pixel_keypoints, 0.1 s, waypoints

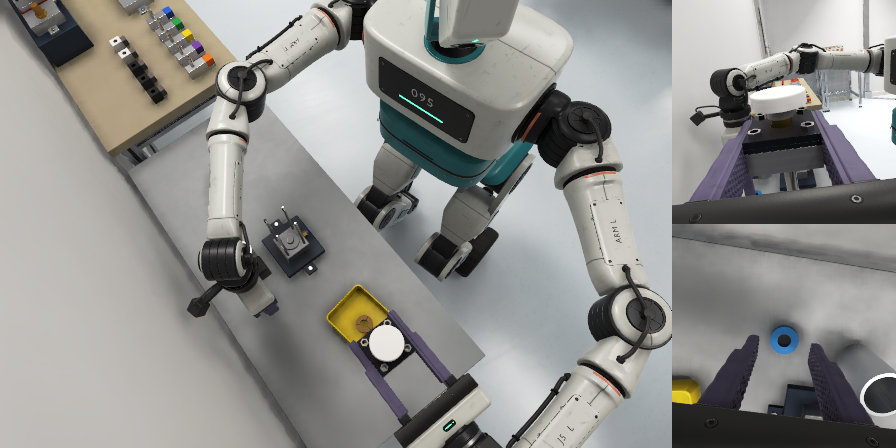R -149 150 938, 9 37 93, -60 -72 34, 55. L 58 161 666, -60 -72 35, 79 -59 15, 60. Base. Camera 961, -9 -37 -92

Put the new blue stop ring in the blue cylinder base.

R417592541440632538422594535 L592769497558640497520684499 B500500500
